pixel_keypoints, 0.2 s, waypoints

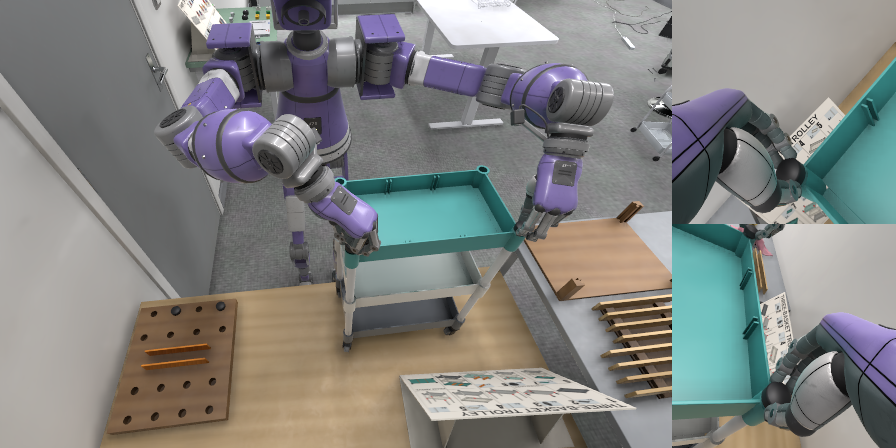R 31 35 599, 1 63 77, 92 30 -26, 19, tips 16 29 124, 24 63 125, 6 62 124, -10 43 56. L 359 2 624, 0 64 77, 23 -75 63, 19, tips 14 -29 124, 24 -63 124, 7 -64 124, -10 -43 56. Base. Camera 989, 0 -63 -77

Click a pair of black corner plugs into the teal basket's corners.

R519468519510531514522537520t503528490i497486495m500488494r500500500 L716439516683500507685514523t504473490i498514495m499512494r500500500 B500500500
